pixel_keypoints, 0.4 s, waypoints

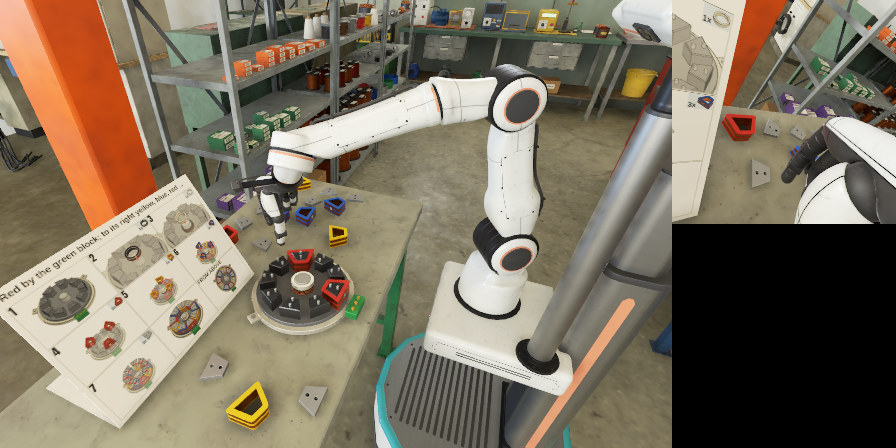R -158 11 932, 0 82 57, -43 -51 74, 45, tips 21 20 177, 21 112 178, 9 62 98, -14 58 86, -30 56 79. Base. Camera 660, 0 -81 -58

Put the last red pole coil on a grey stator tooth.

R400435558416500562398486548t500499500i500501500m500500507r500500508l500500506 B500500500
